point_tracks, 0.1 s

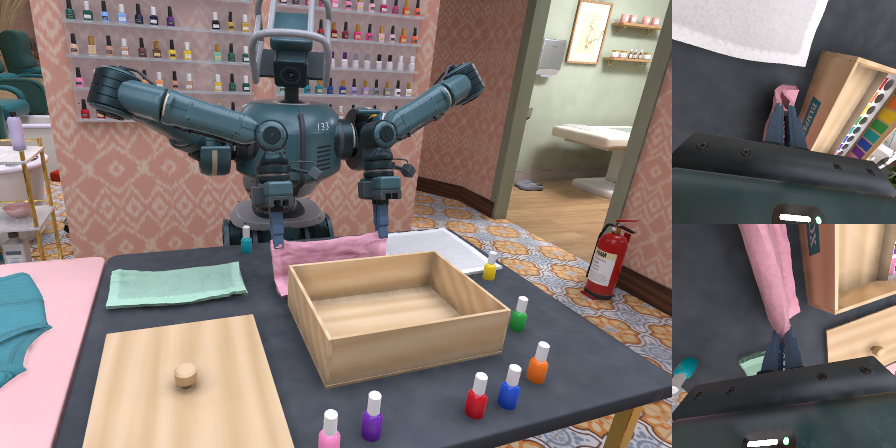R -117 37 887, 4 100 9, 34 7 -94, 4. L 99 19 963, 5 99 9, 34 7 -94, 4. Base. Camera 457, 6 -93 -36
0: (273.1, 181.2, 0.876)
1: (275.2, 240.6, 0.898)
2: (277.7, 241.9, 0.876)
10: (378.3, 176.3, 0.953)
11: (382.8, 232.2, 0.952)
12: (378.1, 231.2, 0.975)
base: (0.000, 0.000, 0.000)

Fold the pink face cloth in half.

0: (271.5, 184.1, 0.893)
1: (273.7, 242.7, 0.912)
2: (275.8, 243.7, 0.893)
10: (375.0, 179.6, 0.970)
11: (379.1, 234.4, 0.970)
12: (375.3, 233.7, 0.988)
